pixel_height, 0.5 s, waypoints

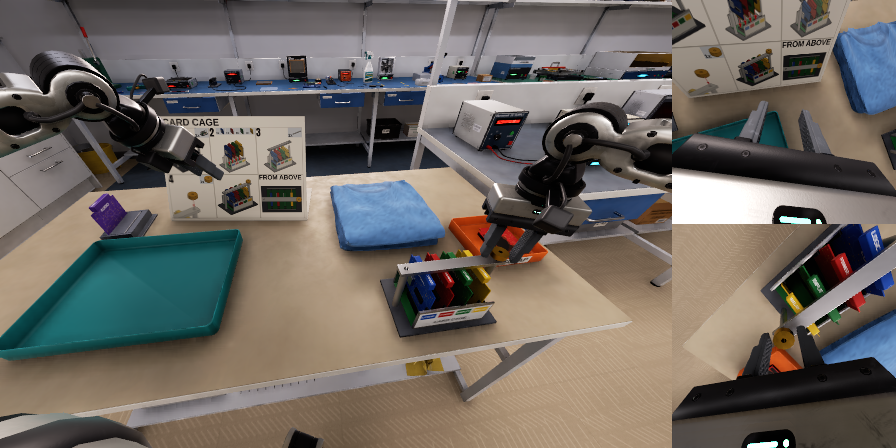R 296 299 276, 0 100 0, -95 0 30, 36. L -270 217 429, 21 81 55, 94 0 -35, 44. Base. Head 16 40. Camera 442, 0 64 76, 100 0 0

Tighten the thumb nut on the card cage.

R499251143500422500500 L206171224 B500500500 E500500
